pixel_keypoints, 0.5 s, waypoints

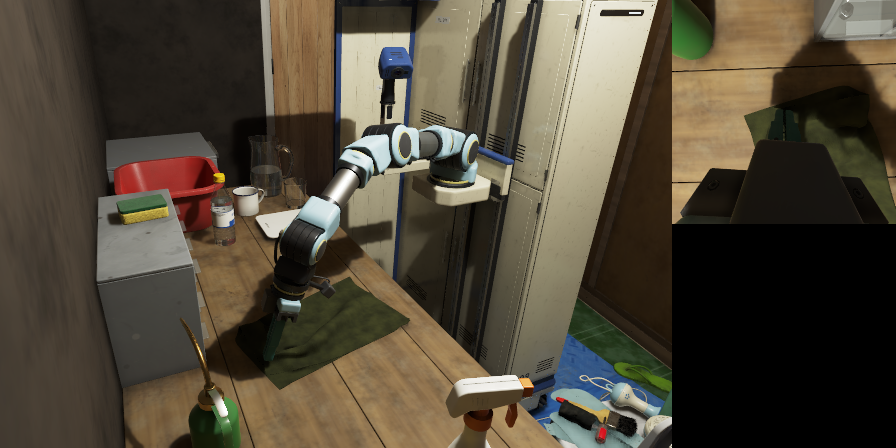R -133 255 951, -30 91 30, -29 -38 88, 2. Camera 676, 1 -90 -43

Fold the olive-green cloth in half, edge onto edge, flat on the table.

R446619512432700512431693506
